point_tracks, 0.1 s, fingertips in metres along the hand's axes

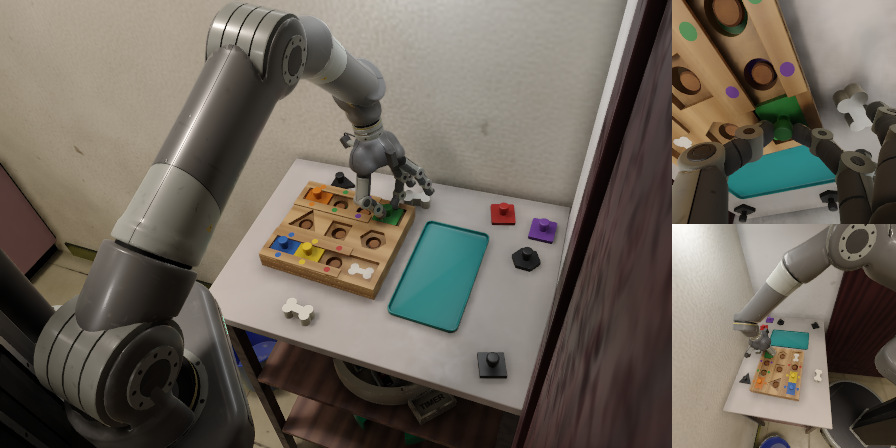R 112 -42 1193, 25 79 56, 78 -51 36, 15, tips 0 -22 175, 30 95 176, 0 17 177, -30 95 176. Base. Camera 914, -12 -68 -72
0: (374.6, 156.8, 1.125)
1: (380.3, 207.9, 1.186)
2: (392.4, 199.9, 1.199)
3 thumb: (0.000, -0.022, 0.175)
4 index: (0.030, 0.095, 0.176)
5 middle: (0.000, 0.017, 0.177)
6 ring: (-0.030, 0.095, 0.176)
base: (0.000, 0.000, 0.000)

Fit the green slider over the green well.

0: (370.3, 156.1, 1.130)
1: (378.7, 205.4, 1.194)
2: (385.8, 200.7, 1.201)
3 thumb: (0.000, -0.007, 0.170)
5 middle: (0.000, -0.004, 0.168)
